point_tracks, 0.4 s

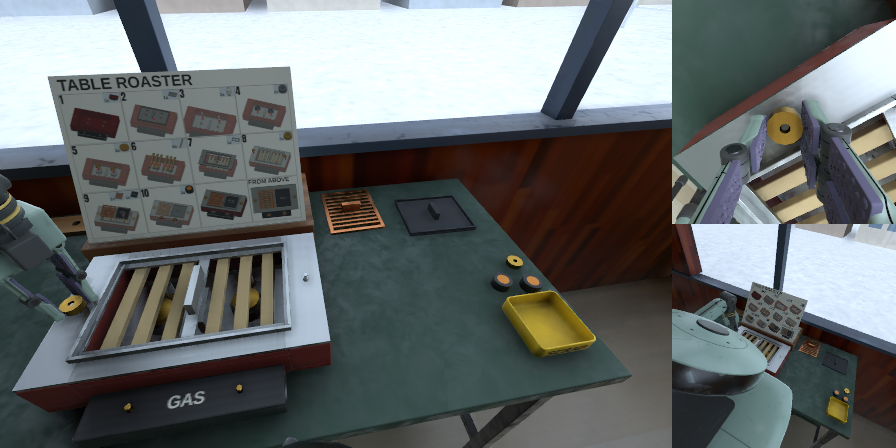R -397 111 437, 0 76 65, 39 -60 70, 27. Base. Camera 477, 0 -76 -65
0: (5.9, 239.4, 0.359)
1: (47.6, 311.3, 0.420)
2: (80.8, 286.3, 0.453)
base: (0.000, 0.000, 0.000)

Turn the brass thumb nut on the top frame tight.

0: (6.4, 239.9, 0.360)
1: (42.5, 303.9, 0.431)
2: (88.2, 292.5, 0.446)
